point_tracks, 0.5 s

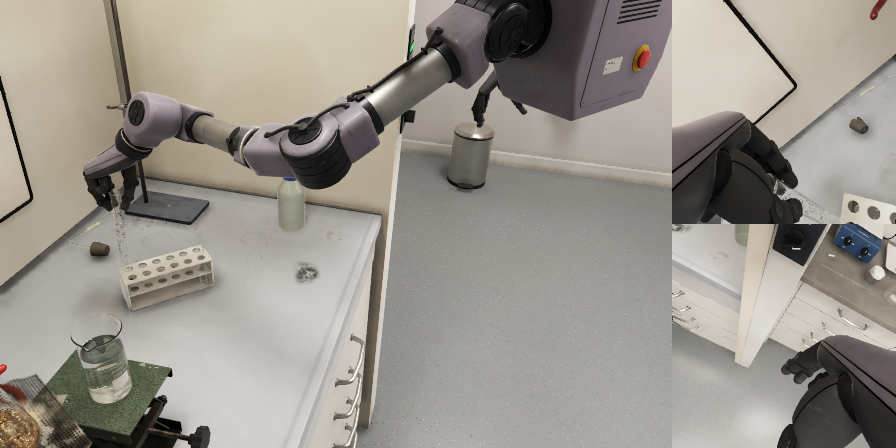R 443 -289 1527, 35 89 28, -84 17 51, 96, tips 15 -12 123, 26 105 124, 5 106 125, -16 106 122, -40 102 103. L -429 -41 1115, -7 88 47, 97 17 -17, 10, tips 15 -32 124, 21 -56 125, 5 -58 125, -12 -43 56, -28 -40 51. Base. Camera 822, 3 -85 -53
0: (487.6, 72.1, 1.494)
1: (521.8, 109.3, 1.498)
2: (479.0, 121.1, 1.556)
3: (0.015, -0.012, 0.123)
4: (0.026, 0.105, 0.124)
5: (0.005, 0.106, 0.125)
6: (-0.016, 0.106, 0.122)
7: (-0.040, 0.102, 0.103)
10: (108.4, 144.0, 1.058)
11: (122.9, 203.1, 1.112)
12: (108.9, 200.6, 1.117)
13: (0.015, -0.032, 0.124)
14: (0.021, -0.056, 0.125)
15: (0.005, -0.058, 0.125)
16: (-0.012, -0.043, 0.056)
17: (-0.028, -0.040, 0.051)
base: (0.000, 0.000, 0.000)

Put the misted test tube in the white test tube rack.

0: (487.6, 72.0, 1.493)
1: (521.8, 109.4, 1.497)
2: (479.0, 121.0, 1.556)
10: (113.1, 157.9, 1.065)
11: (125.5, 214.3, 1.124)
12: (116.3, 212.5, 1.128)
13: (0.016, -0.044, 0.121)
14: (0.021, -0.052, 0.124)
15: (0.005, -0.049, 0.121)
17: (-0.027, -0.039, 0.051)
